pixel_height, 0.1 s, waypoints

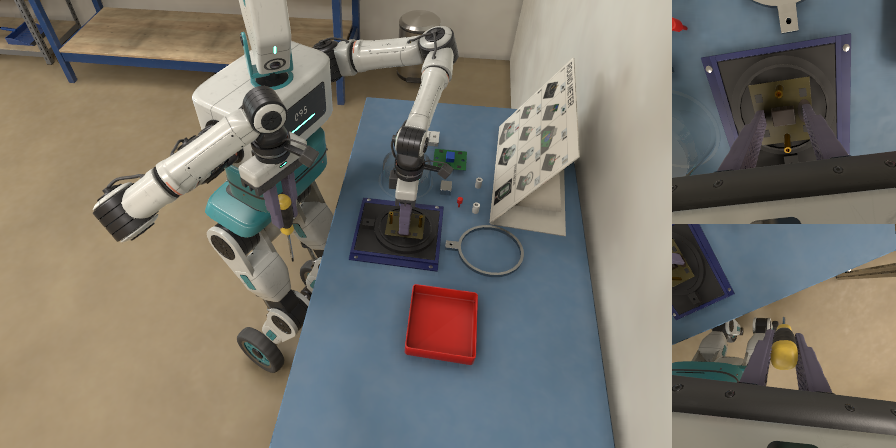R -140 768 712, 0 100 0, -67 1 -74, 29. L 132 1004 899, 0 100 0, -20 0 -98, 54. Base. Camera 1057, -4 75 67, 100 5 0

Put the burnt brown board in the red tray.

R283215288500499500471 L405219053501500500460 B500500500
